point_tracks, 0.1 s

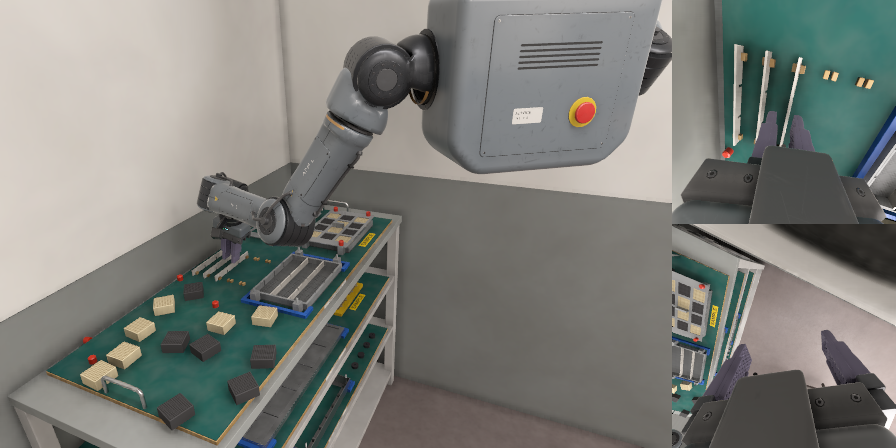R 395 -344 1355, 3 91 41, 98 -10 15, 94. L -303 91 1275, -14 83 54, 90 34 -28, 20. Base. Camera 656, -3 -91 -41
0: (467.7, 69.5, 1.306)
1: (446.3, 111.8, 1.346)
2: (481.2, 109.6, 1.364)
10: (230.7, 219.9, 1.211)
11: (235.9, 257.2, 1.269)
12: (224.3, 252.2, 1.281)
base: (0.000, 0.000, 0.000)

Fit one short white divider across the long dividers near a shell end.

0: (467.7, 69.4, 1.306)
1: (446.3, 111.8, 1.347)
2: (481.2, 109.6, 1.364)
10: (231.1, 219.8, 1.211)
11: (236.0, 257.1, 1.270)
12: (224.4, 252.1, 1.281)
base: (0.000, 0.000, 0.001)
